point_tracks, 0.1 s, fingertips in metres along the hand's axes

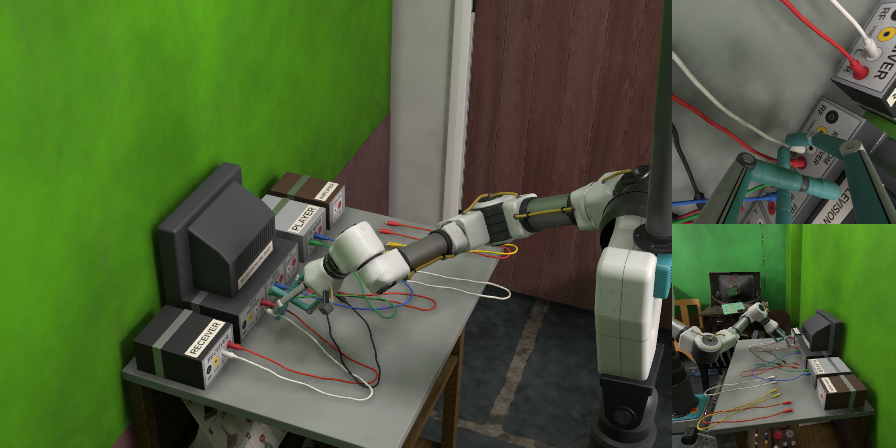R -114 194 2228, -55 52 65, -73 -67 -7, 34, tips 0 53 154, 8 4 200, -8 4 200. Base. Camera 1454, -1 -83 -56
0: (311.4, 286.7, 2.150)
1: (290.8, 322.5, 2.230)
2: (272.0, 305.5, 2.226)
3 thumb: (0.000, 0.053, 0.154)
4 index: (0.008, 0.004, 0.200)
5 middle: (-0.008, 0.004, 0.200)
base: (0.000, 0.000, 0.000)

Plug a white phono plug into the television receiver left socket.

0: (310.4, 286.6, 2.150)
1: (287.3, 320.1, 2.230)
2: (273.7, 307.9, 2.227)
4 index: (-0.004, 0.003, 0.196)
5 middle: (0.004, 0.001, 0.196)
